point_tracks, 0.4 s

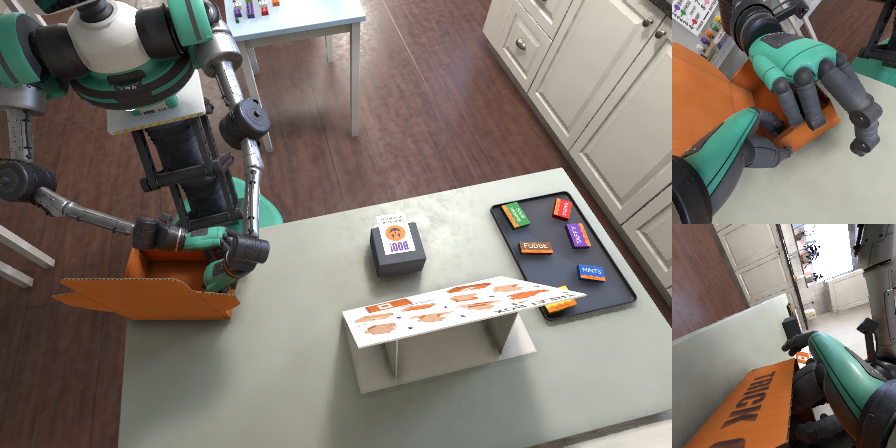R -257 89 982, 53 69 49, 81 -59 -6, 86, tips 15 -4 124, 23 97 126, 6 97 125, -10 40 67, -21 40 59. L -259 154 944, 10 56 82, 100 -5 -8, 16, tips 16 -46 124, 24 -77 125, 6 -77 124, -10 -44 57, -22 -42 52. Base. Camera 927, -4 -52 -86
0: (203.0, 225.5, 0.923)
1: (219.4, 269.3, 0.984)
2: (252.0, 245.4, 0.979)
3: (0.015, -0.004, 0.124)
4: (0.023, 0.097, 0.126)
5: (0.006, 0.097, 0.125)
6: (-0.010, 0.040, 0.067)
7: (-0.021, 0.040, 0.059)
10: (213.3, 261.8, 0.846)
11: (237.8, 284.6, 0.943)
12: (223.7, 285.2, 0.946)
13: (0.016, -0.046, 0.124)
14: (0.024, -0.077, 0.125)
15: (0.006, -0.077, 0.124)
16: (-0.010, -0.044, 0.057)
17: (-0.022, -0.042, 0.052)
base: (0.000, 0.000, 0.000)

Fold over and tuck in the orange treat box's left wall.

0: (209.4, 226.3, 0.926)
1: (226.7, 269.0, 0.987)
2: (256.5, 247.3, 0.981)
3: (0.016, -0.002, 0.125)
4: (0.023, 0.098, 0.126)
7: (-0.022, 0.040, 0.059)
10: (216.4, 264.9, 0.857)
11: (237.7, 286.6, 0.955)
12: (229.4, 287.0, 0.957)
13: (0.020, -0.081, 0.103)
14: (0.022, -0.061, 0.122)
15: (0.005, -0.061, 0.120)
16: (-0.010, -0.043, 0.056)
